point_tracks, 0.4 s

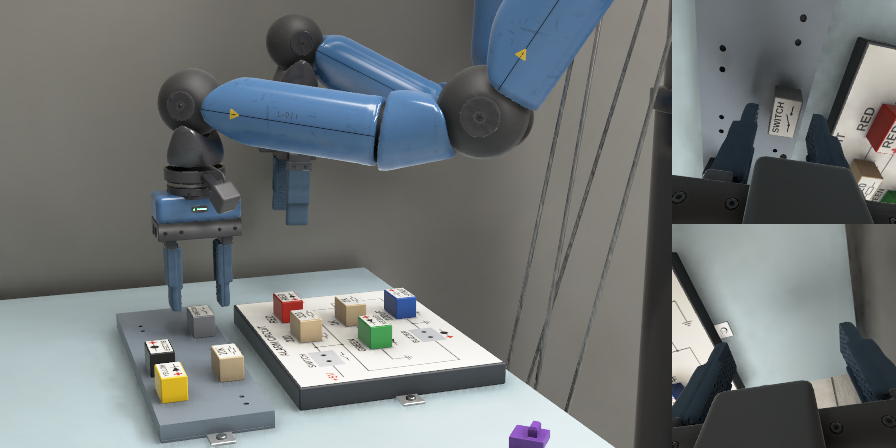R -63 -21 1378, -4 98 20, -22 -21 95, 94. L -158 83 1171, 1 98 22, 95 -7 30, 45. Camera 1197, 0 -98 -22
0: (291.3, 119.3, 1.353)
1: (296.5, 215.8, 1.323)
2: (281.3, 199.7, 1.432)
10: (194.4, 193.1, 1.145)
11: (225.6, 292.4, 1.181)
12: (170.2, 297.7, 1.161)

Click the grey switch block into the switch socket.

0: (291.4, 119.2, 1.353)
1: (296.6, 215.8, 1.323)
2: (281.4, 199.7, 1.432)
10: (196.0, 215.4, 1.152)
11: (221.0, 314.1, 1.185)
12: (177.9, 318.6, 1.170)
